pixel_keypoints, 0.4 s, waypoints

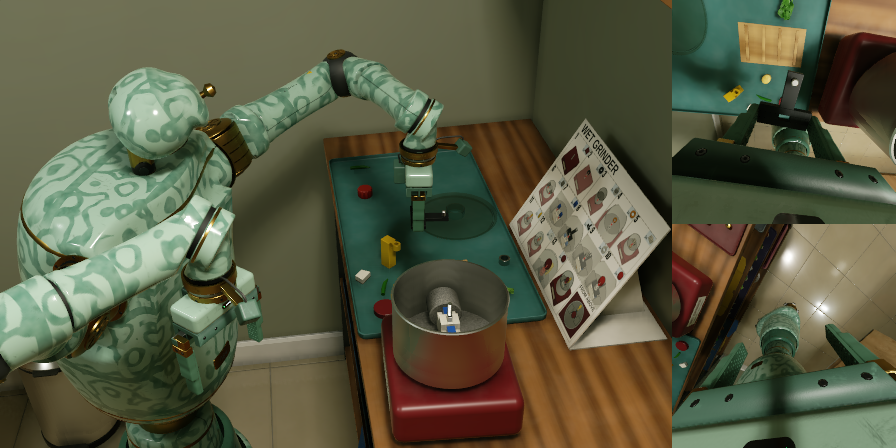R -150 182 1097, 7 82 56, -60 48 -64, 110. L 155 -20 1531, 5 82 57, -5 58 -82, 67. Base. Camera 1091, -6 -82 -57

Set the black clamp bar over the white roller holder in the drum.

R376595500421657500356741500 L606431403607539407602500407 B500500500
